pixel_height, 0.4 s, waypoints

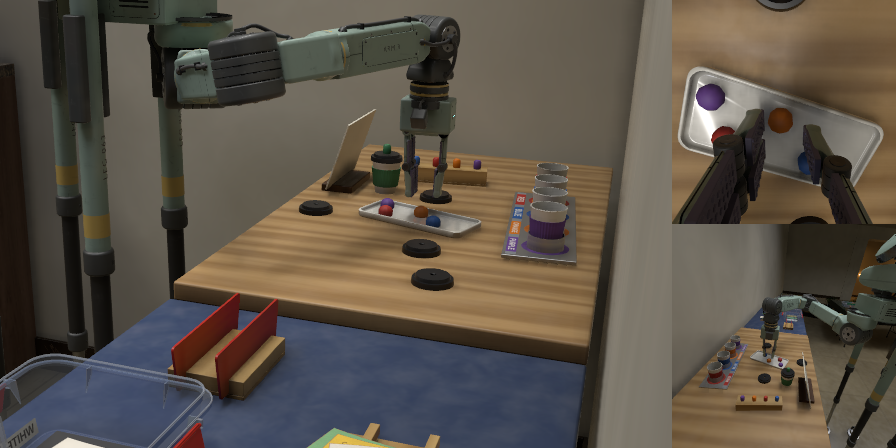R 160 385 1447, 1 100 0, 95 -1 -30, 31. Base. Camera 445, 1 30 95, 100 -3 0

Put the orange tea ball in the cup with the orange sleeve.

R422203027500500501500 B500500500
